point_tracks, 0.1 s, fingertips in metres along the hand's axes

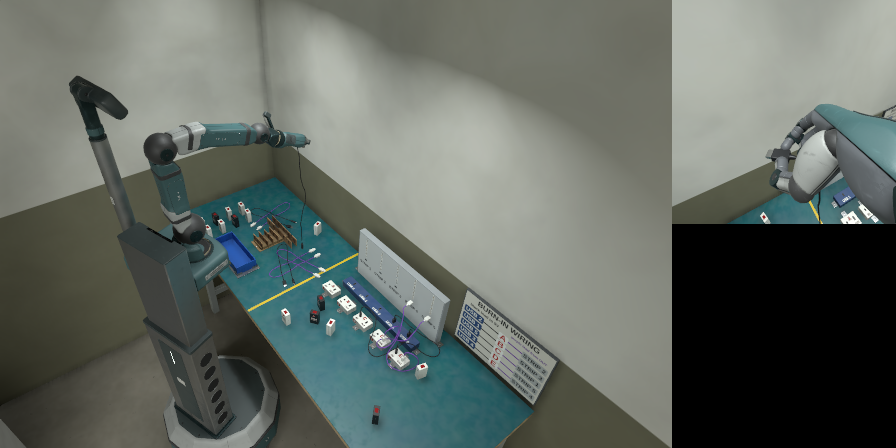R -149 -320 1882, 5 3 100, 99 9 -5, 4, tips 16 33 107, 18 59 110, 6 45 62. Base. Camera 1617, 1 -76 -65
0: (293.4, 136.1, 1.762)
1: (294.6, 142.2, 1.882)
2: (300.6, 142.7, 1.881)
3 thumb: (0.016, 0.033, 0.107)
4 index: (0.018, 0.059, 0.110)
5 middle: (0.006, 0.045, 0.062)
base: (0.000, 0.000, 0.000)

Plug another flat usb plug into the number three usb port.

0: (293.4, 136.2, 1.761)
1: (295.1, 142.4, 1.882)
2: (300.1, 142.8, 1.881)
3 thumb: (0.017, 0.045, 0.100)
4 index: (0.022, 0.043, 0.099)
5 middle: (0.006, 0.045, 0.061)
base: (0.056, -0.002, -0.057)
